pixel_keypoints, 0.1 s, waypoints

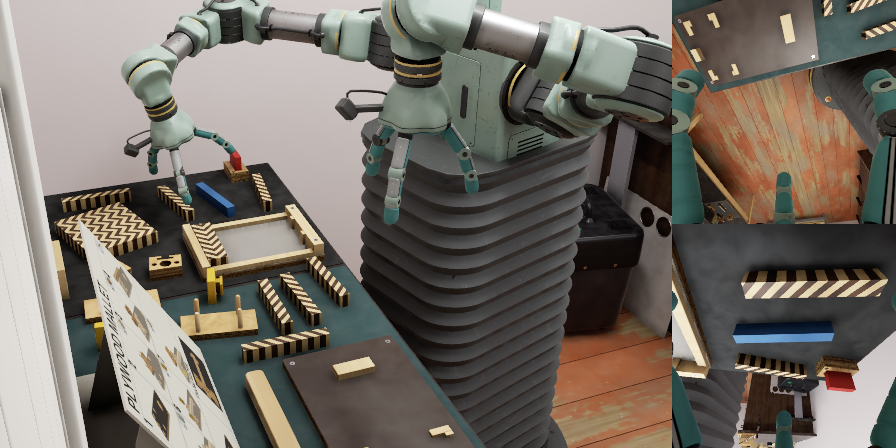R -297 -101 1730, 26 77 59, -7 -59 80, 142, tips 0 -97 137, 84 49 136, -84 49 137. L 101 -49 1126, 0 88 47, -61 -38 70, 142, tips 0 82 147, 71 -41 147, -71 -41 147. Base. Camera 812, 0 -88 -47

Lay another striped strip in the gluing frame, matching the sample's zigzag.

R331356515350460516353396514i500500500m500500500 L578317500 B500500500
